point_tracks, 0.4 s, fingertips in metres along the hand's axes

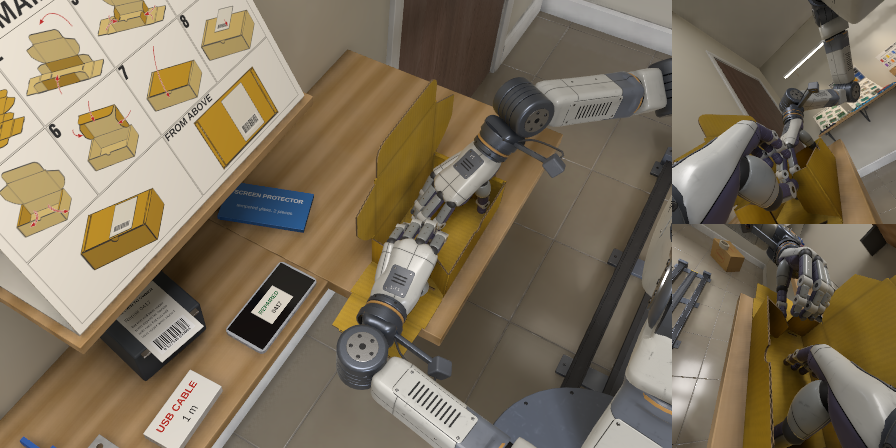R 199 -5 1232, -3 62 79, -85 40 -34, 96, tips 15 -10 123, 21 103 125, 4 104 125, -13 104 121, -27 101 104. L 148 42 1126, 38 -25 89, -25 90 36, 29, tips 14 -25 124, 21 -69 126, 4 -69 125, -12 -70 121, -27 -72 109. Base. Camera 1809, 0 -61 -79
0: (466.0, 171.8, 1.138)
1: (481.3, 206.6, 1.252)
2: (426.1, 234.4, 1.212)
3 thumb: (0.015, -0.010, 0.123)
4 index: (0.021, 0.103, 0.125)
5 middle: (0.004, 0.104, 0.125)
6 ring: (-0.013, 0.104, 0.121)
7 little: (-0.027, 0.101, 0.104)
10: (409.3, 275.5, 1.020)
11: (427.5, 264.5, 1.135)
12: (437.0, 236.3, 1.118)
13 thumb: (0.014, -0.025, 0.124)
14 index: (0.021, -0.069, 0.126)
15 middle: (0.004, -0.069, 0.125)
16 ring: (-0.012, -0.070, 0.121)
17 little: (-0.027, -0.072, 0.109)
base: (0.000, 0.000, 0.000)

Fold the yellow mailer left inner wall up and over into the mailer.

0: (464.2, 176.0, 1.146)
1: (480.4, 210.0, 1.260)
2: (425.9, 237.9, 1.221)
3 thumb: (0.017, -0.005, 0.124)
5 middle: (0.002, 0.105, 0.126)
7 little: (-0.028, 0.102, 0.103)
10: (390.9, 285.6, 1.008)
11: (411.5, 273.6, 1.124)
12: (420.9, 244.7, 1.106)
13 thumb: (0.015, -0.025, 0.125)
14 index: (0.021, -0.069, 0.125)
15 middle: (0.004, -0.068, 0.125)
